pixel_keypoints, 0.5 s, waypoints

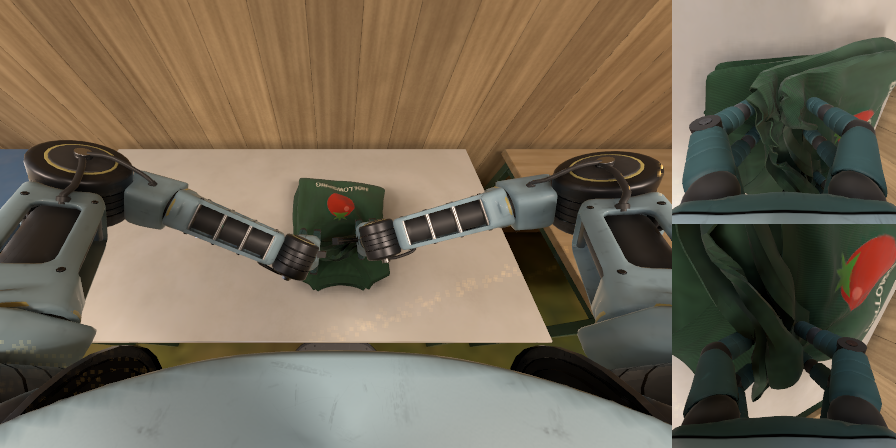R 84 42 643, 1 6 100, -7 -100 6, 22, tips 19 -21 130, 19 18 129, -19 19 130, -19 -18 130. L -71 74 626, 1 7 100, 8 -99 6, 46, tips 18 31 131, 19 -31 131, -19 -31 131, -19 31 131. Base. Head 0 58. Camera 667, 0 -53 -85

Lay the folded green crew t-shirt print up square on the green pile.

R534519502529536499527503503t500487502i500516502m500514502r500485502 L467542499475518500473557499t500500500i500500500m500501500r500499500 B500500500 E500500
